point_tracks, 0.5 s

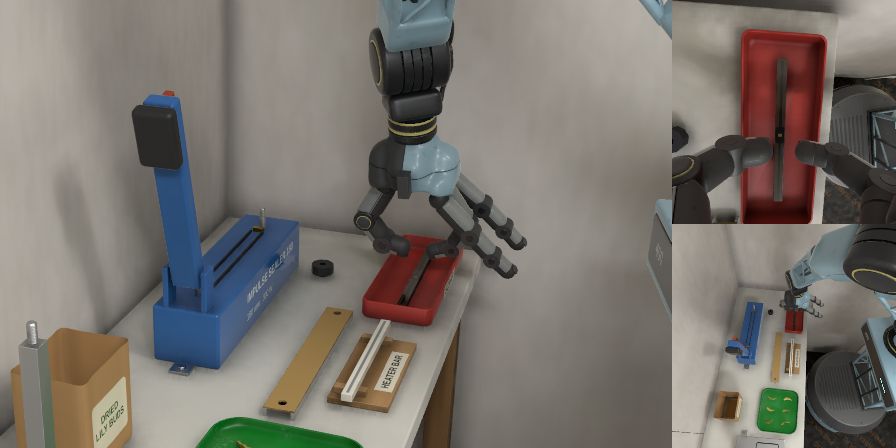R 109 38 1413, 8 85 52, 96 8 -28, 20, tips 0 -23 158, 30 124 157, 0 20 160, -30 121 161. Base. Camera 1428, 3 -93 -37
0: (413.8, 172.5, 1.351)
1: (402.8, 251.0, 1.419)
2: (432.7, 253.6, 1.408)
3: (0.000, -0.023, 0.158)
4: (0.030, 0.124, 0.157)
5: (0.000, 0.020, 0.160)
6: (-0.030, 0.121, 0.161)
base: (0.000, 0.000, 0.000)

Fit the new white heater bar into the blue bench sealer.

0: (423.6, 160.8, 1.289)
1: (393.9, 243.0, 1.351)
2: (424.7, 250.6, 1.343)
5: (0.000, 0.021, 0.160)
6: (-0.030, 0.125, 0.157)
